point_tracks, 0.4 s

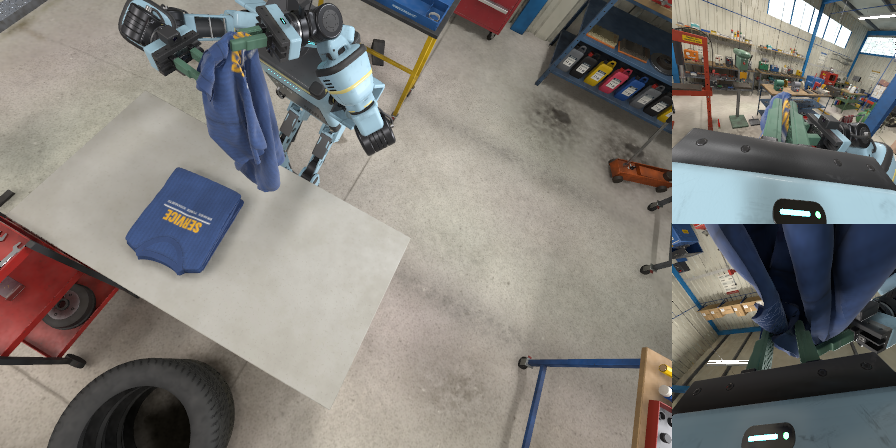R -280 -326 716, 78 59 -21, 63 -68 38, 29. L -201 -361 660, -82 41 -40, -52 -82 24, 7. Base. Camera 2043, 15 -38 -91
0: (167.0, 44.1, 0.741)
1: (195.4, 76.8, 0.706)
2: (213.1, 65.2, 0.725)
10: (286.8, 30.0, 0.708)
11: (230.4, 36.1, 0.663)
12: (236.6, 45.5, 0.657)
base: (0.000, 0.000, 0.000)

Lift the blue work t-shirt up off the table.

0: (167.1, 44.2, 0.742)
1: (198.2, 75.0, 0.709)
2: (210.6, 67.0, 0.722)
10: (286.8, 29.9, 0.708)
11: (230.4, 35.8, 0.663)
12: (236.7, 45.4, 0.656)
